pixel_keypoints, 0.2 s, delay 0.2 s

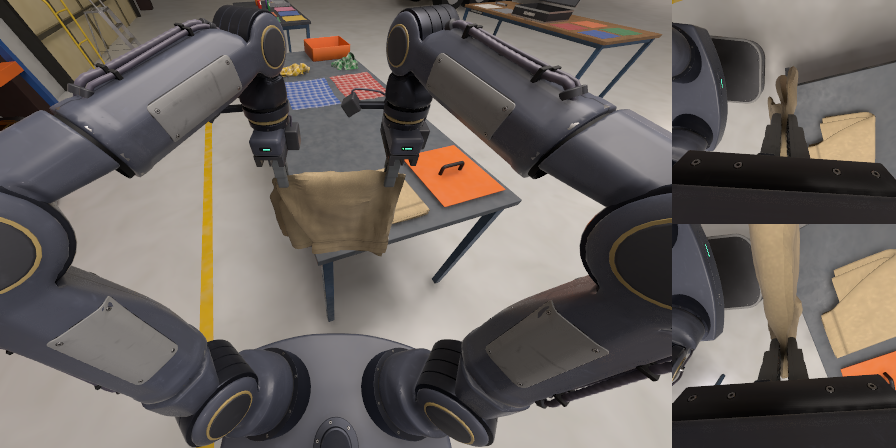R 109 -94 462, 0 62 79, 0 -79 62, 8. L -108 -92 461, 0 62 79, 0 -79 62, 7. Base. Head 0 52. Camera 1459, 0 -61 -79

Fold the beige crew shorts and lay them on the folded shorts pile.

R564346499552435503551425495 L432347499447426496446436504 B508408602
